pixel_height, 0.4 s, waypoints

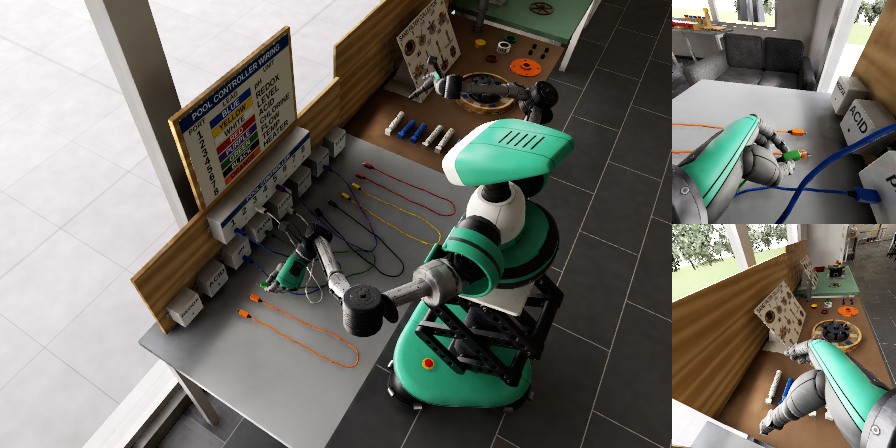R 288 1090 1437, -60 71 36, 52 0 85, 96, tips 15 -12 123, 21 106 124, 4 106 125, -13 107 122, -28 104 102. L -203 1289 766, -63 77 11, 16 0 99, 2, tips 16 -36 124, 16 -61 125, 7 -44 64, -10 -42 58, -22 -42 52. Base. Camera 1353, 0 79 61, 100 0 0

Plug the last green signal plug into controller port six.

R418087263t500500500i500500500m500500500r500500500l500500500 L267273124500500500498t500495499i500505499m500500500r500500499l501501500 B500500500
